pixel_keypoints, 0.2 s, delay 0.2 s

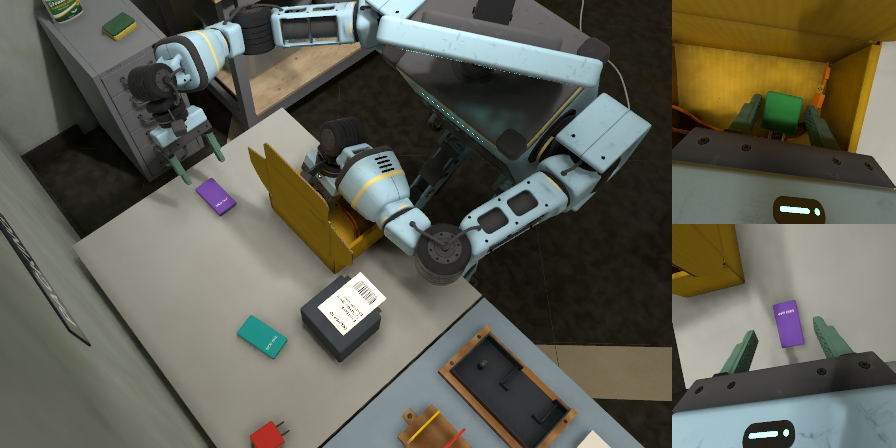R -288 -123 1215, 34 74 58, -74 59 -32, 78. L -49 -42 1262, -29 63 72, -57 -72 40, 60. Base. Camera 1116, 0 -47 -88

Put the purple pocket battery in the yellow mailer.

R340345500 L493399471 B500500500
